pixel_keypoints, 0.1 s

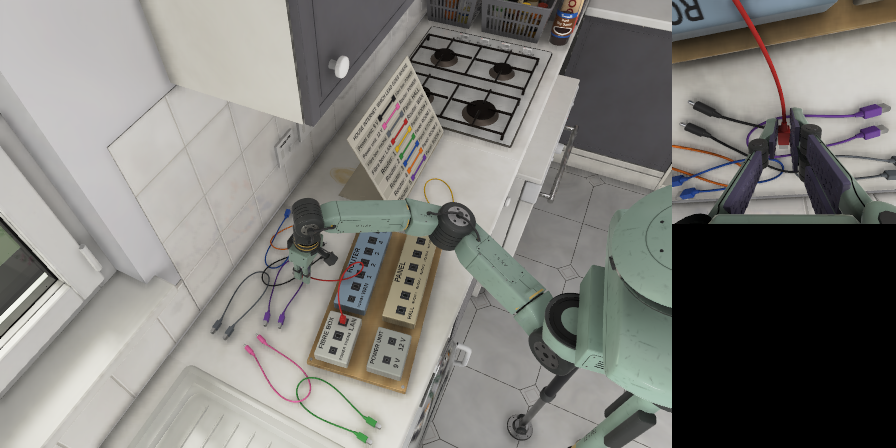R -84 132 1351, -8 60 80, -48 68 -55, 13. Base. Camera 1197, -6 -61 -79

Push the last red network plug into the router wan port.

R479519499472550497466554503 B500500500
